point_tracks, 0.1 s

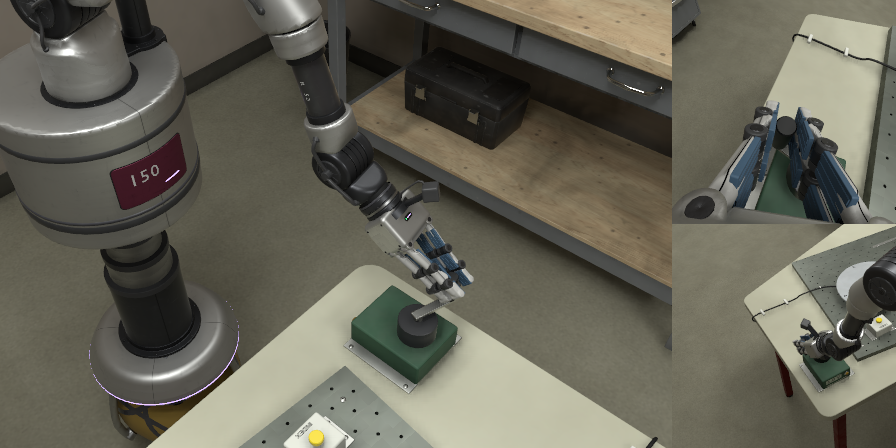R 179 92 1081, 66 74 16, -54 61 -59, 20. Camera 1741, -2 -71 -70
0: (400.3, 225.1, 1.061)
1: (455.0, 273.4, 1.092)
2: (443.8, 290.1, 1.069)

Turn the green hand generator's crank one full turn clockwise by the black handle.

0: (409.1, 241.2, 1.038)
1: (462.3, 294.5, 1.062)
2: (456.7, 303.2, 1.050)
